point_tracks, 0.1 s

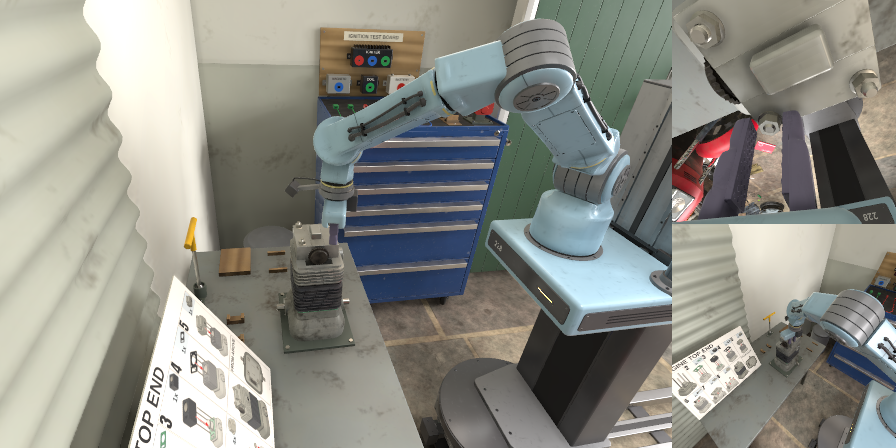R -4 16 830, -5 86 51, 5 -51 86, 21. Camera 691, 5 -86 -51
0: (336.0, 178.4, 0.768)
1: (332.5, 236.1, 0.812)
2: (333.6, 225.7, 0.847)

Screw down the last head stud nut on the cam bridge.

0: (333.9, 178.3, 0.768)
1: (334.9, 235.9, 0.813)
2: (327.4, 226.0, 0.845)
